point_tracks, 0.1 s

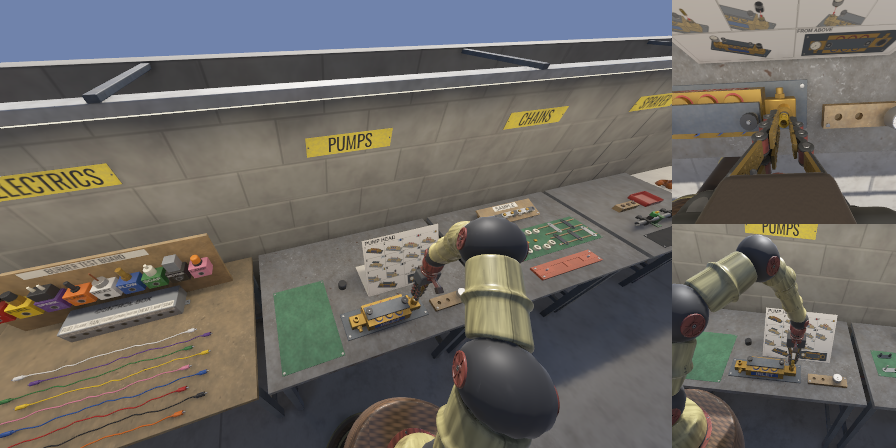R 374 319 1023, 0 72 69, 96 -20 21, 14. Base. Camera 1058, 0 -72 -69
0: (424.0, 278.4, 0.940)
1: (413.5, 293.9, 1.020)
2: (420.2, 291.9, 1.027)
base: (0.000, 0.000, 0.000)

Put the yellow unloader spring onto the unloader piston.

0: (423.6, 279.2, 0.944)
1: (414.6, 294.2, 1.025)
2: (418.5, 293.0, 1.029)
